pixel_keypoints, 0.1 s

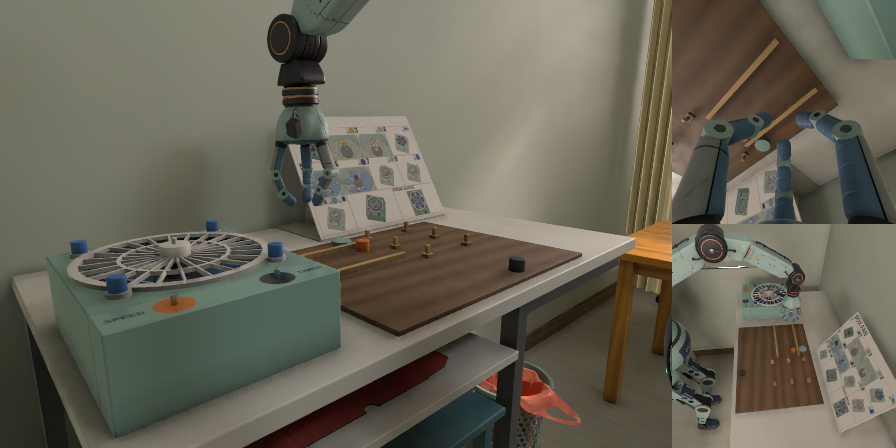R -53 -47 788, 3 98 20, -84 -9 54, 33, tips 0 -24 147, 21 12 147, -21 12 146. Base. Camera 255, -2 -98 -22

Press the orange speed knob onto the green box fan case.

R493365552506467553484464551t500500500i500500500m500500500 B500500500
